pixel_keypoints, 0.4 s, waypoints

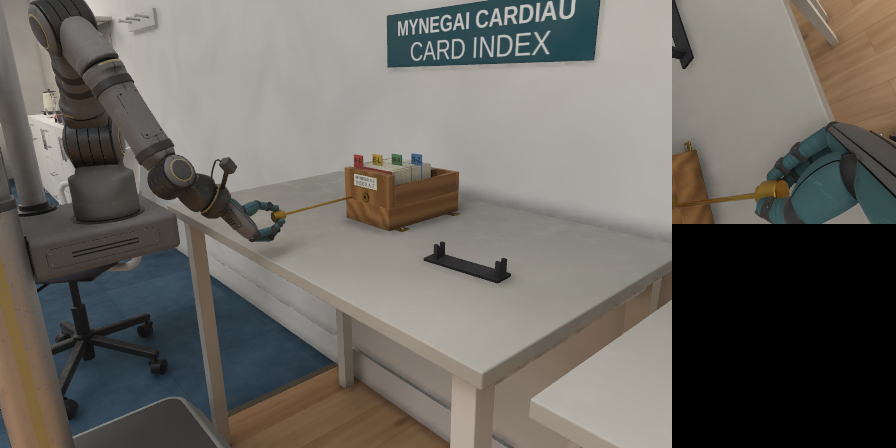R -116 -12 989, 67 -16 73, 29 96 -5, 15, tips 13 22 105, 18 49 106, 4 50 106. Base. Camera 344, -4 -95 -30

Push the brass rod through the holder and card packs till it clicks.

R403500517451480515453495515t502513497i499489496m500498499 B500500500
